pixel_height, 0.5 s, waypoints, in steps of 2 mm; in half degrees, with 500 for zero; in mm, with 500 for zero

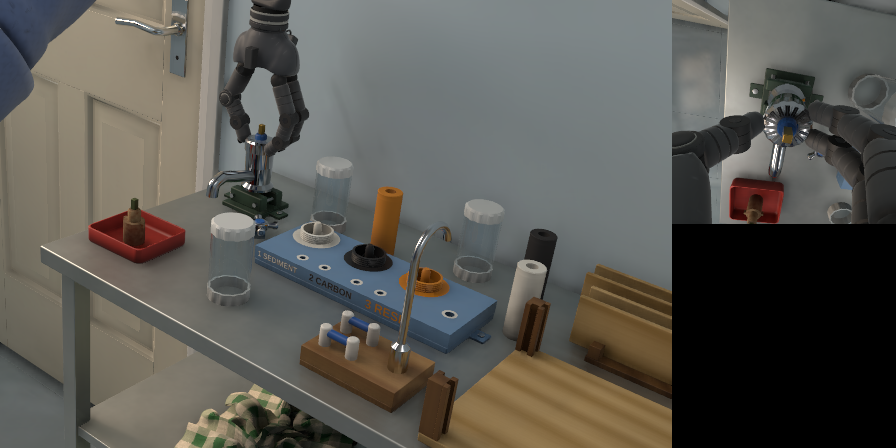R -70 486 1370, 0 100 1, 86 1 -51, 40, tips 0 -30 176, 15 32 178, -15 33 178. Camera 1425, 5 42 91, 99 -11 0

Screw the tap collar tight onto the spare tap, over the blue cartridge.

R260135469499623501483t500534485i500470491m500473492
